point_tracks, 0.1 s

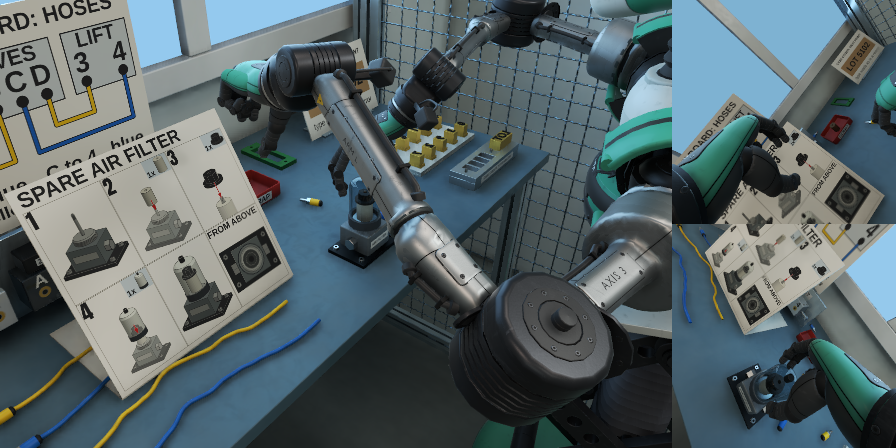R 50 -62 981, 0 82 57, -99 -6 9, 61, tips 15 9 125, 24 85 126, 5 85 126, -10 42 57, -22 40 52. L -107 -126 782, -30 59 75, 39 80 -46, 50, tips 15 -14 125, 23 -79 126, 6 -79 125, -10 -40 66, -21 -39 59. Base. Camera 627, -1 -83 -56
0: (366.5, 121.0, 0.912)
1: (388.7, 187.7, 0.978)
2: (340.7, 185.3, 0.985)
3: (0.015, 0.009, 0.125)
4: (0.024, 0.085, 0.126)
5: (0.005, 0.085, 0.126)
6: (-0.010, 0.042, 0.057)
7: (-0.022, 0.040, 0.052)
10: (275.5, 57.7, 0.692)
11: (264.2, 148.3, 0.766)
12: (246.9, 110.6, 0.798)
13: (0.015, -0.014, 0.125)
14: (0.023, -0.079, 0.126)
15: (0.006, -0.079, 0.125)
16: (-0.010, -0.040, 0.066)
17: (-0.021, -0.039, 0.059)
base: (0.000, 0.000, 0.000)

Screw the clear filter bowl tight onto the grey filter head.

0: (366.7, 121.1, 0.913)
1: (389.6, 181.5, 0.995)
2: (339.9, 192.0, 0.968)
3: (0.015, 0.004, 0.125)
4: (0.024, 0.090, 0.126)
5: (0.006, 0.090, 0.125)
6: (-0.010, 0.041, 0.061)
7: (-0.022, 0.040, 0.055)
10: (275.1, 58.0, 0.692)
11: (263.8, 148.5, 0.766)
12: (246.6, 110.9, 0.798)
16: (-0.010, -0.040, 0.065)
17: (-0.022, -0.040, 0.059)
